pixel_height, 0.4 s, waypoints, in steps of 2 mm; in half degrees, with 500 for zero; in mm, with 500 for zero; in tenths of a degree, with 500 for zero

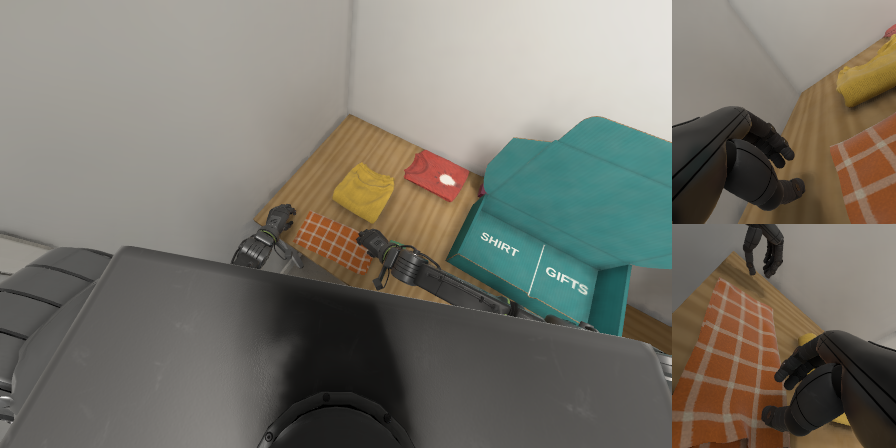R 92 679 221, -7 98 18, -60 -18 78, 26, tips 12 20 104, 17 58 105, 3 58 105, -11 59 102, -24 61 91. L -150 686 328, 20 88 44, -19 47 -86, 19, tips 13 -23 104, 17 -55 105, 4 -55 105, -10 -55 102, -23 -58 92. Base. Camera 1538, 0 91 41, 100 0 0

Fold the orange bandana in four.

R368252430486469494502t500499500i500501500m500501500r500501500l500500500 L291217426500500500501t500500500i500501500m499500500r500500500 B501500500
